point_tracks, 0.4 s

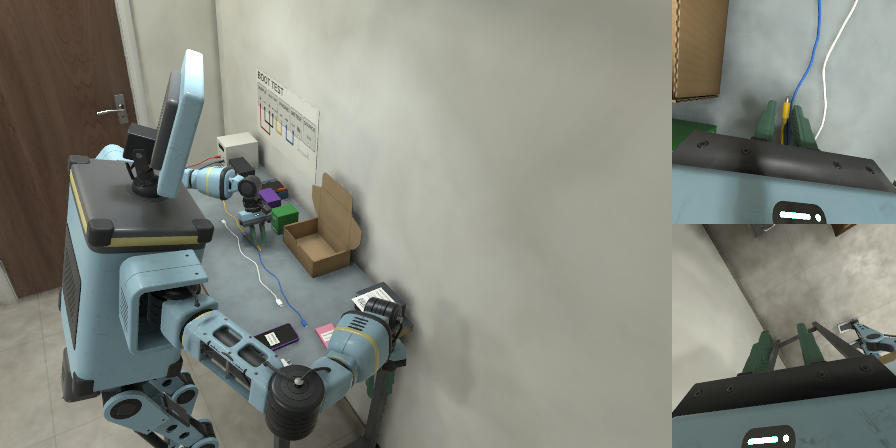R 105 401 1086, 0 94 35, -96 10 -27, 36. L -282 63 1656, 11 95 31, -86 25 -45, 22. Base. Camera 1907, 7 -82 -57
0: (380.1, 346.8, 1.045)
1: (389.3, 386.3, 1.094)
2: (367.6, 391.0, 1.078)
10: (253.2, 209.0, 1.620)
11: (253.2, 241.5, 1.647)
12: (263.8, 238.5, 1.666)
base: (0.000, 0.000, 0.000)

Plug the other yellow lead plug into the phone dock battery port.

0: (380.0, 346.8, 1.045)
1: (389.3, 386.3, 1.094)
2: (367.6, 391.0, 1.079)
10: (250.3, 209.5, 1.622)
11: (251.5, 242.1, 1.649)
12: (261.7, 238.6, 1.670)
